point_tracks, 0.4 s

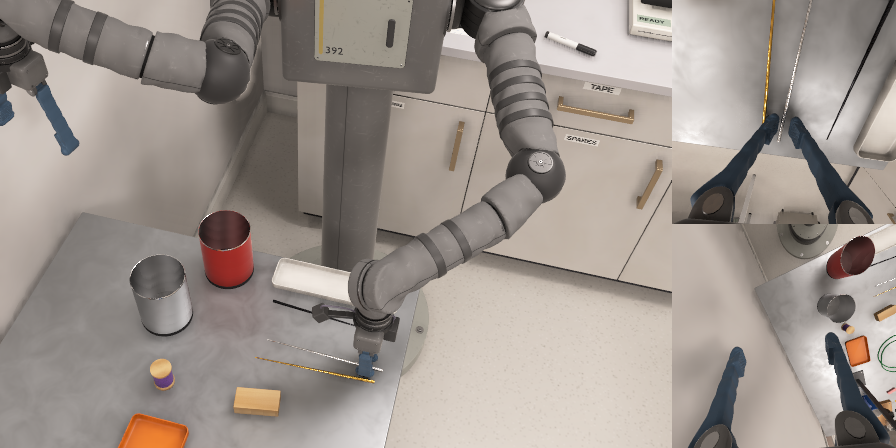R -494 -154 1244, -3 64 77, 88 38 -28, 124. L 58 259 1414, -4 64 77, 24 -74 63, 17. Camera 1267, 3 -64 -77
0: (14.2, 72.0, 1.152)
1: (2.4, 114.6, 1.264)
2: (69.9, 144.8, 1.224)
10: (370.8, 327.3, 1.322)
11: (368.1, 353.0, 1.426)
12: (363.9, 369.7, 1.403)

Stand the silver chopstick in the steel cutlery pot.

0: (14.2, 72.0, 1.152)
1: (2.4, 114.6, 1.264)
2: (69.9, 144.7, 1.224)
10: (362.2, 319.8, 1.311)
11: (359.4, 349.9, 1.409)
12: (356.8, 359.1, 1.397)
